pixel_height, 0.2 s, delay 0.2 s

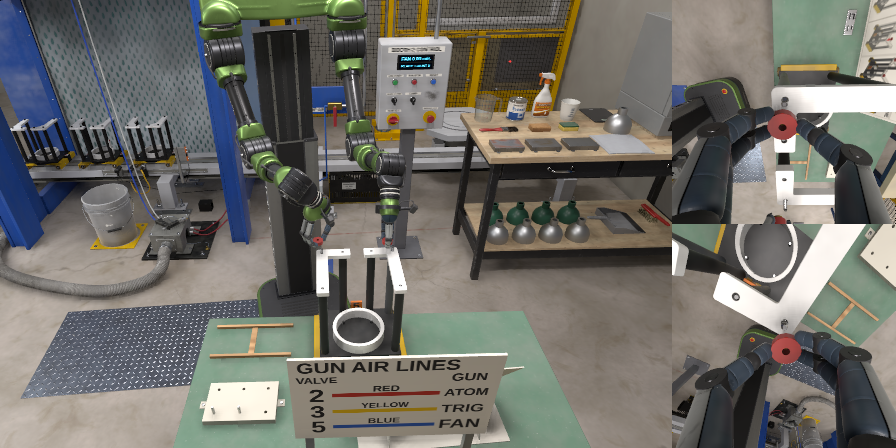R -69 855 1172, 0 100 0, -78 0 -62, 23, tips 0 -20 144, 12 20 146, -12 20 146. L 149 855 1165, 0 100 0, -6 0 -100, 23, tips 0 21 145, 12 -19 146, -12 -20 146. Base. Camera 1221, -1 56 83, 100 2 0

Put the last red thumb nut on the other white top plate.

R321243357499500502485t500513495i500488496m500488496 L393241360501500500485t500487496i500511497m500513496 B500500500
